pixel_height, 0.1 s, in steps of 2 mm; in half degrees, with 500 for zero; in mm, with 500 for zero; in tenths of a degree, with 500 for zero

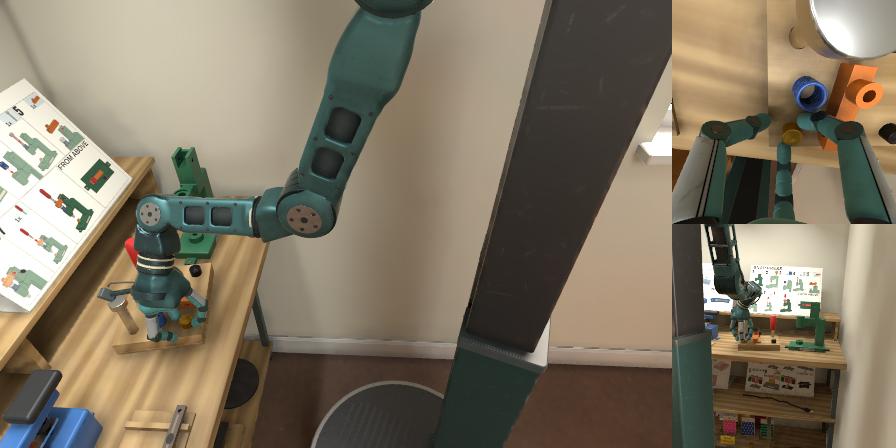R -330 673 507, 2 100 7, 35 -7 94, 37, tips 0 -27 153, 23 13 152, -23 14 152. Base. Camera 1543, -3 65 76, 100 4 0

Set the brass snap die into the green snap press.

R180322435500500500492t500505500i496498500m504498500 B500500500
